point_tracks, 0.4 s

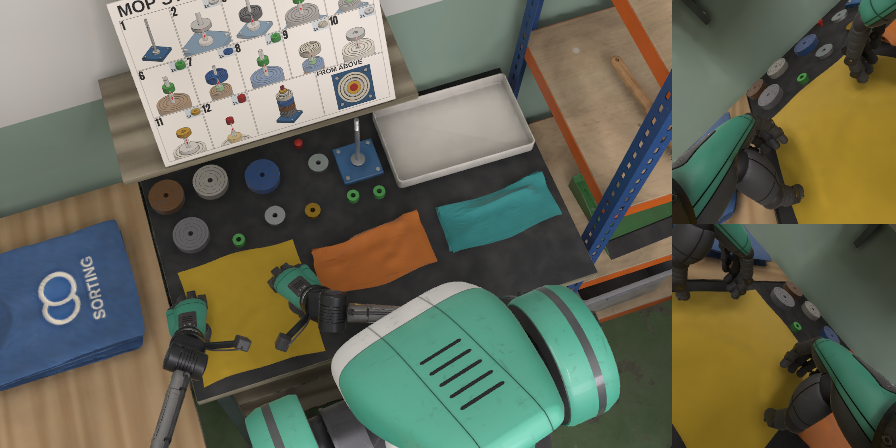R -92 154 1776, -3 33 94, -65 -72 23, 60, tips 15 9 124, 21 84 125, 4 84 125, -12 84 122, -28 87 110. L -264 202 1762, 2 31 95, 19 93 -31, 60, tips 15 -9 124, 21 -84 125, 4 -84 125, -13 -85 121, -27 -87 110. Base. Camera 1709, -4 -41 -91
0: (288.4, 283.6, 1.663)
1: (302.1, 314.3, 1.767)
2: (276.8, 284.8, 1.785)
3: (0.015, 0.009, 0.124)
4: (0.021, 0.084, 0.125)
5: (0.004, 0.084, 0.125)
6: (-0.012, 0.084, 0.122)
7: (-0.028, 0.087, 0.110)
10: (192.3, 311.0, 1.648)
11: (205.5, 343.6, 1.749)
12: (200.0, 304.9, 1.774)
13: (0.015, -0.009, 0.124)
14: (0.021, -0.084, 0.125)
15: (0.004, -0.084, 0.125)
16: (-0.013, -0.085, 0.121)
17: (-0.027, -0.087, 0.110)
base: (0.000, 0.000, 0.000)

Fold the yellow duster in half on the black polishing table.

0: (289.2, 286.7, 1.670)
1: (302.8, 317.3, 1.774)
2: (277.4, 287.8, 1.792)
6: (-0.012, 0.085, 0.122)
7: (-0.028, 0.086, 0.109)
10: (192.6, 312.6, 1.655)
11: (205.6, 345.1, 1.756)
12: (200.0, 306.4, 1.781)
16: (-0.013, -0.084, 0.121)
